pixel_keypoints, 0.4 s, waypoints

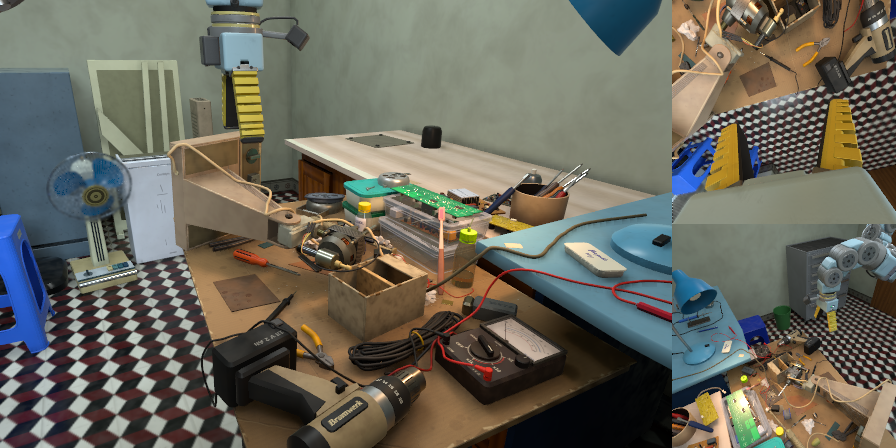R -135 -128 647, -2 93 36, 40 34 -85, 92. Base. Camera 429, 2 -93 -36

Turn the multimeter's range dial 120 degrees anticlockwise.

R429227476430355475434374480 B500500500
